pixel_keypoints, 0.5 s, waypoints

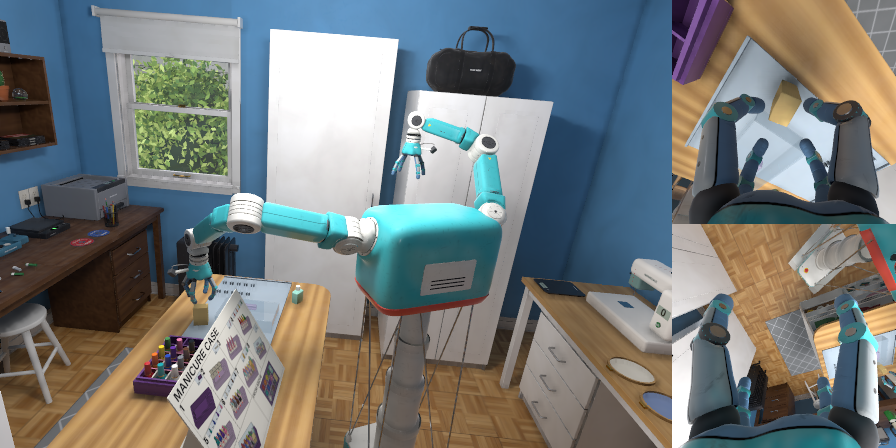R 305 -216 1620, -8 94 32, -93 5 -37, 126, tips 0 -73 123, 72 0 123, 0 72 123, -72 0 123. L -469 247 1333, -8 95 32, -99 -12 10, 59, tips 0 36 123, 36 0 123, 0 -36 123, -36 0 123. Base. Camera 824, 8 -94 -33

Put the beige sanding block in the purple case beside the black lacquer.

R575379500 L364575511352619511377624511t500500500i500500500m500500500r500500500 B500500500
